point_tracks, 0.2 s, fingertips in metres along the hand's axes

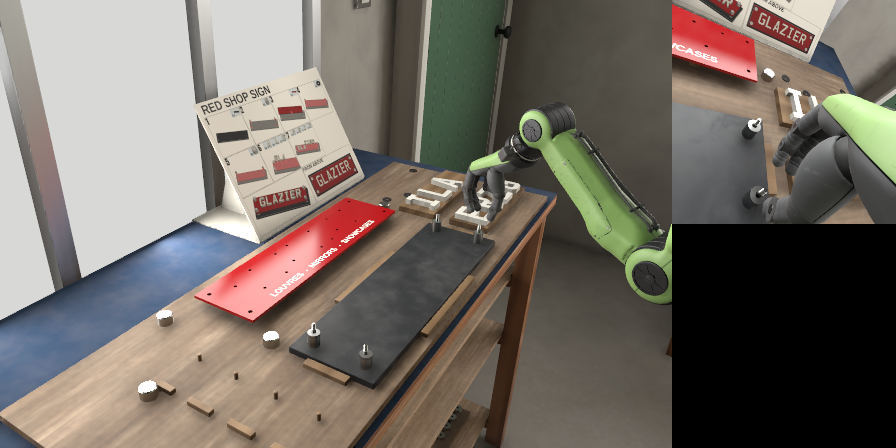R 282 -27 1130, -1 89 45, -48 -40 78, 30, tips 15 25 124, 23 69 125, 7 69 125, -10 40 66. Base. Camera 579, 1 -89 -45
0: (489.7, 149.8, 1.075)
1: (490.7, 214.0, 1.110)
2: (473.2, 204.2, 1.149)
3 thumb: (0.015, 0.025, 0.124)
4 index: (0.023, 0.069, 0.125)
5 middle: (0.007, 0.069, 0.125)
6 ring: (-0.010, 0.040, 0.066)
base: (0.000, 0.000, 0.000)

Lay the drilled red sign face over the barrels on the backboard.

0: (489.6, 150.0, 1.075)
1: (494.5, 216.3, 1.102)
2: (469.5, 202.3, 1.157)
3 thumb: (0.015, 0.009, 0.126)
4 index: (0.024, 0.088, 0.125)
5 middle: (0.007, 0.080, 0.126)
6 ring: (-0.010, 0.040, 0.072)
